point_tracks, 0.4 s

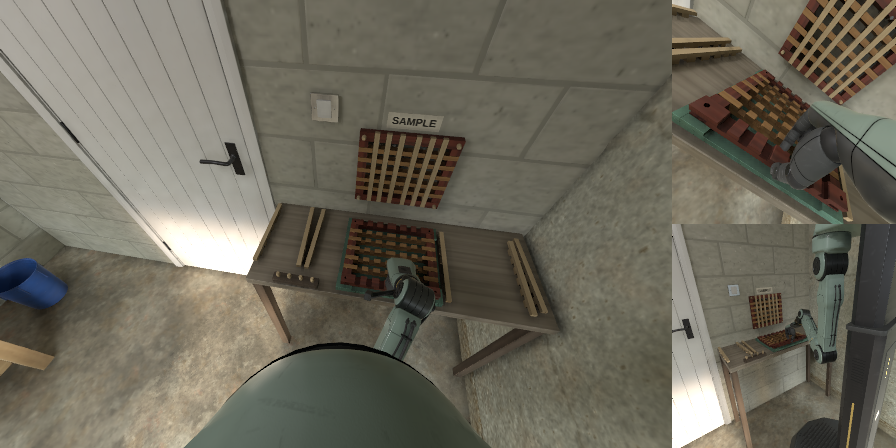R 176 195 817, 1 58 82, 16 -81 57, 12, tips 20 35 149, 20 79 149, 9 54 76, -13 52 68. Base. Head 1 49. Camera 796, 0 -66 -76
0: (396.3, 267.1, 0.719)
1: (389.3, 287.9, 0.807)
2: (389.7, 278.6, 0.826)
3: (0.020, 0.035, 0.149)
4: (0.020, 0.079, 0.149)
5: (0.009, 0.054, 0.076)
6: (-0.013, 0.052, 0.068)
base: (0.000, 0.000, 0.000)
head: (0.022, 0.856)

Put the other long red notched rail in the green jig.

0: (396.0, 266.9, 0.723)
1: (389.1, 285.9, 0.815)
2: (389.3, 280.1, 0.827)
3: (0.020, 0.049, 0.145)
4: (0.022, 0.065, 0.146)
head: (0.022, 0.859)
